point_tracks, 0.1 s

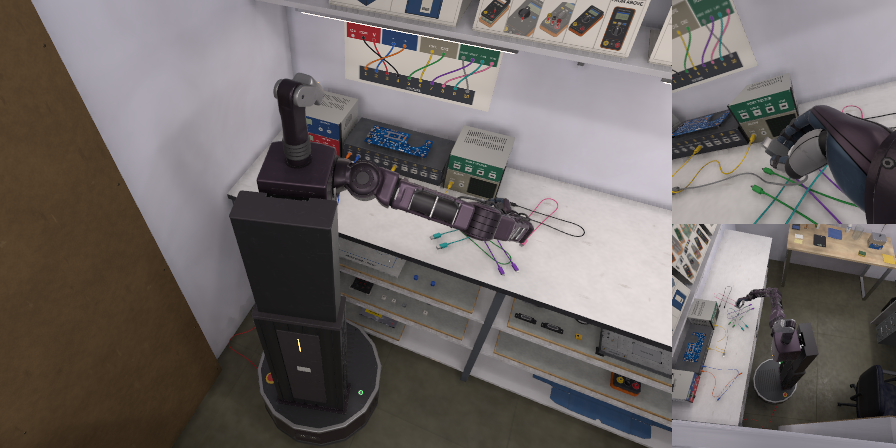R 497 -61 1555, -59 -7 80, 69 -56 46, 14, tips 12 27 104, 17 54 105, 4 54 106, -11 48 103, -23 50 92. Base. Camera 2125, -3 -65 -76
0: (517.1, 206.5, 1.459)
1: (481.6, 207.7, 1.547)
2: (487.2, 202.0, 1.563)
3: (0.012, 0.027, 0.104)
4: (0.017, 0.054, 0.105)
5: (0.004, 0.054, 0.106)
6: (-0.011, 0.048, 0.103)
7: (-0.023, 0.050, 0.092)
base: (0.000, 0.000, 0.000)

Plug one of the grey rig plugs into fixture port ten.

0: (517.0, 206.4, 1.460)
1: (482.7, 206.5, 1.551)
2: (486.0, 203.2, 1.560)
3: (0.014, 0.048, 0.096)
4: (0.017, 0.040, 0.100)
5: (0.004, 0.044, 0.102)
